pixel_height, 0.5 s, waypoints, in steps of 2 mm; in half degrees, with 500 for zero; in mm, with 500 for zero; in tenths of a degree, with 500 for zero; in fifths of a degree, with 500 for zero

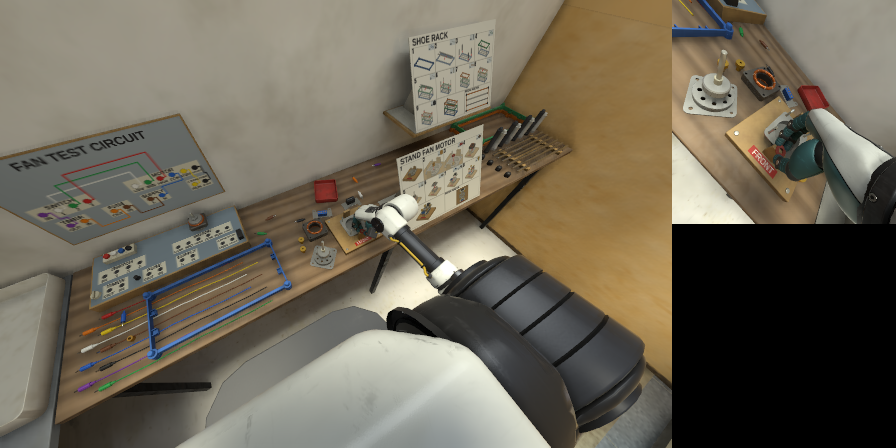R 97 683 450, 1 100 -1, -73 1 69, 11, tips 15 34 124, 23 61 125, 6 60 125, -10 42 56, -22 42 51. Base. Head -29 55. Camera 1553, 0 82 57, 100 0 0

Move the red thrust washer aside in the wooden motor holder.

R362230435500500500510t500494500i500506500m500506500r500499502l500499501 B500500500
